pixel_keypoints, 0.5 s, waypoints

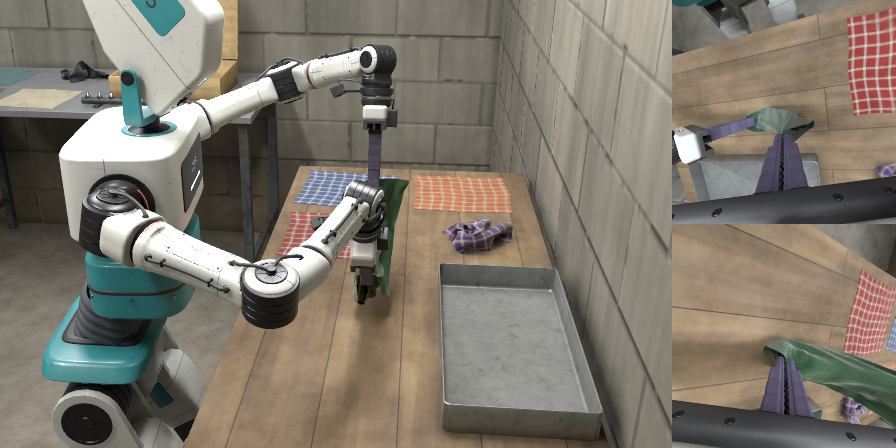R 63 109 1637, 5 59 81, 9 -81 58, 2. L 80 -85 1703, -3 98 18, 10 -17 98, 2. Base. Camera 876, 0 -91 -41

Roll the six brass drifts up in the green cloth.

R528527500529582501530572499 L538352499537436497536437501 B500500500
